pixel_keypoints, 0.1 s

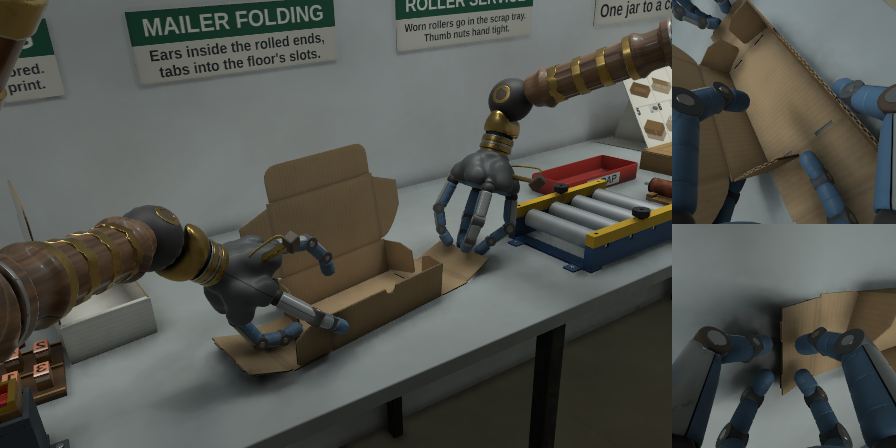R 251 35 1052, -28 95 10, -95 -29 8, 43, tips 0 -31 179, 31 0 179, 0 31 179, -31 0 179. L -46 127 850, 65 39 66, 61 26 -75, 144, tips 0 81 179, 63 0 178, 0 -83 179, -40 1 175. Base. Camera 1283, -8 -92 -38

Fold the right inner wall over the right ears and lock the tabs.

R646437500644533500609517500t500499501i499500500m499500500r500500500 L412588501497651508444598494t500496500i497500500m500506500r488499504 B500500500
